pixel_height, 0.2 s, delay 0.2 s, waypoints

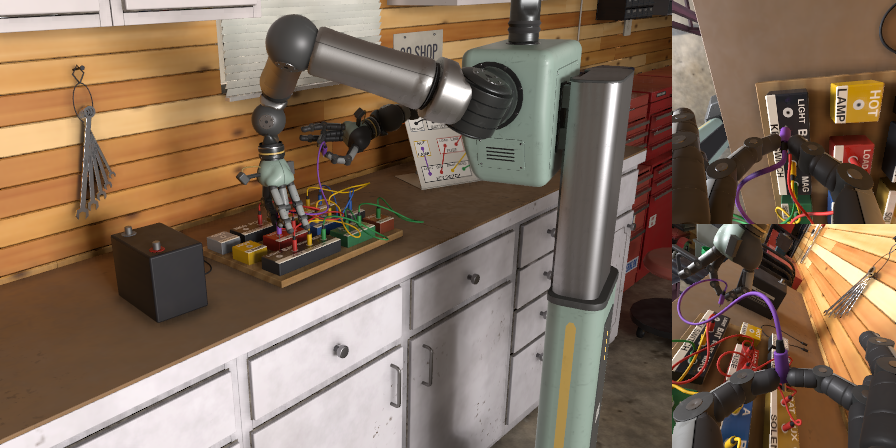R -44 417 1739, -80 29 -53, -59 -55 59, 5, tips 0 -13 128, 23 78 145, 0 10 129, -23 86 142. L -146 511 1481, 4 100 -5, -60 7 80, 5, tips 0 13 144, 23 -88 141, 0 -10 147, -23 -85 143. Base. Camera 658, -1 33 94, 100 2 0

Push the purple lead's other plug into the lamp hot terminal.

R310156239495506508495t500507496i500500500m500486491r500503498 L277228123501501503495t500477488i500498499m500535478r500496497 B500500500
